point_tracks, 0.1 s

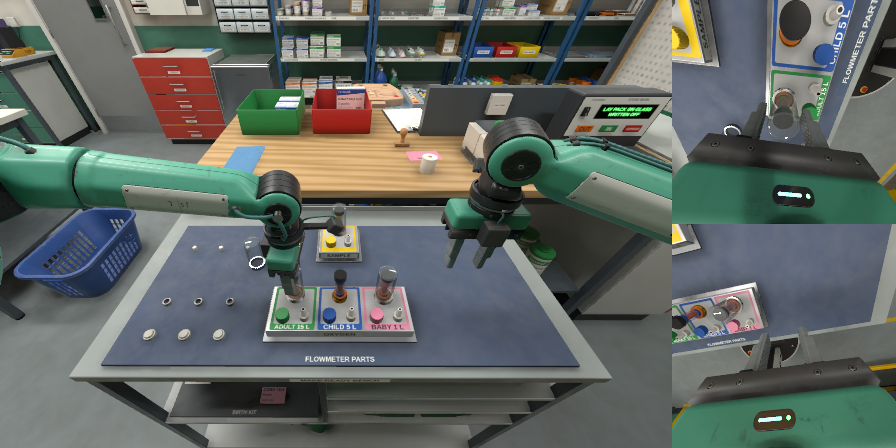R 232 65 479, -1 76 65, 100 1 0, 42. L -92 115 563, 0 75 67, -8 66 -74, 50. Base. Head 0 41. Camera 569, 0 -75 -66
0: (488.6, 205.7, 0.402)
1: (446.2, 259.0, 0.479)
2: (480.5, 259.3, 0.479)
10: (284.7, 236.8, 0.483)
11: (288.2, 291.2, 0.536)
12: (295.0, 264.1, 0.589)
base: (0.000, 0.000, 0.000)
head: (0.001, 0.717)

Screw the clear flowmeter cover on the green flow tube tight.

0: (488.5, 205.8, 0.402)
1: (446.3, 259.0, 0.480)
2: (480.6, 259.4, 0.479)
10: (284.7, 236.8, 0.483)
11: (286.5, 291.0, 0.537)
12: (296.6, 264.3, 0.588)
